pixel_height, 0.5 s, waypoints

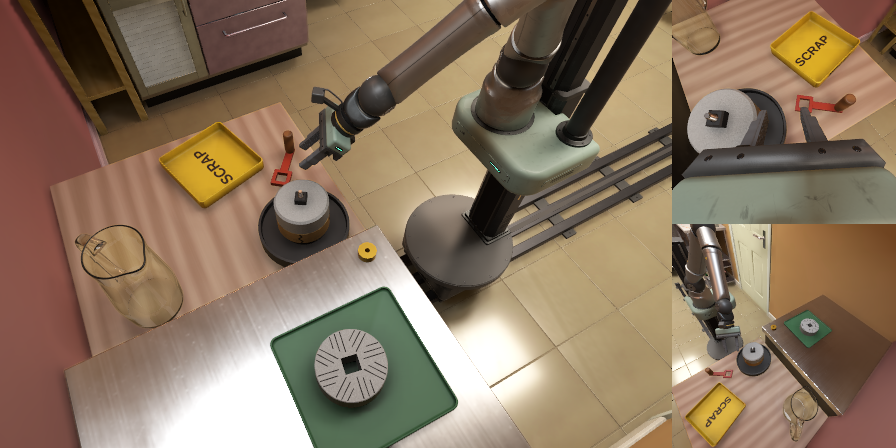R -71 789 688, -67 74 -2, -4 -1 100, 46. Base. Camera 944, 0 84 54, 100 0 0

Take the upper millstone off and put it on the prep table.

R318186183500514505500
